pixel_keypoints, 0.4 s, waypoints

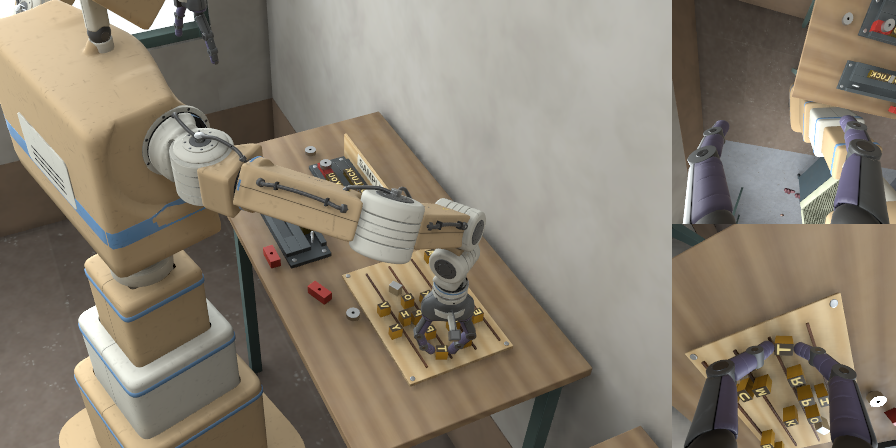R 195 228 1541, 0 73 68, -100 0 0, 23, tips 0 -20 146, 0 19 147. L -310 -399 1852, 0 74 68, 63 53 -57, 126, tips 0 75 146, 0 -74 147. Base. Camera 1239, 0 -73 -68

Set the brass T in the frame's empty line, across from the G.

R611612496611677496599677496t500512496i500482493 L354157500 B500500500
